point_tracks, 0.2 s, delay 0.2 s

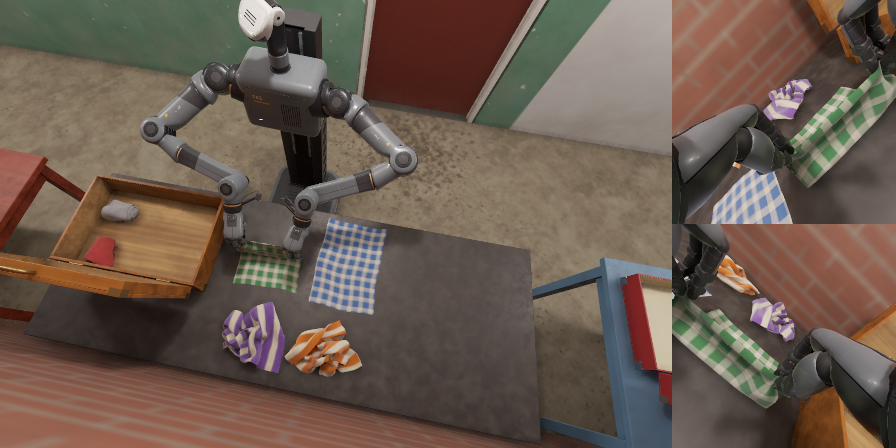R -352 65 1186, -5 53 85, -2 85 -53, 0, tips 17 39 123, 24 51 125, 6 50 125, -13 47 121. L -163 101 1177, -6 52 86, 35 -79 50, 0, tips 14 -41 124, 24 -51 125, 6 -51 125, -13 -48 121. Base. Camera 1999, 3 -39 -92
0: (234.2, 223.4, 1.084)
1: (241.9, 237.9, 1.191)
2: (240.9, 242.5, 1.180)
3: (0.017, 0.039, 0.123)
4: (0.024, 0.051, 0.125)
5: (0.006, 0.050, 0.125)
6: (-0.013, 0.047, 0.121)
10: (289.3, 234.6, 1.075)
11: (292.6, 247.9, 1.182)
12: (290.3, 252.4, 1.172)
13: (0.014, -0.041, 0.124)
14: (0.024, -0.051, 0.125)
15: (0.006, -0.051, 0.125)
16: (-0.013, -0.048, 0.121)
base: (0.000, 0.000, 0.000)

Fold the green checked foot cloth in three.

0: (239.4, 217.8, 1.127)
1: (245.7, 233.4, 1.231)
2: (244.8, 237.7, 1.220)
3: (0.023, 0.079, 0.100)
4: (0.022, 0.025, 0.111)
5: (0.006, 0.038, 0.118)
6: (-0.013, 0.048, 0.121)
10: (293.4, 228.9, 1.118)
11: (295.9, 243.5, 1.223)
12: (293.8, 247.6, 1.213)
13: (0.023, -0.083, 0.099)
14: (0.022, -0.025, 0.111)
15: (0.006, -0.038, 0.117)
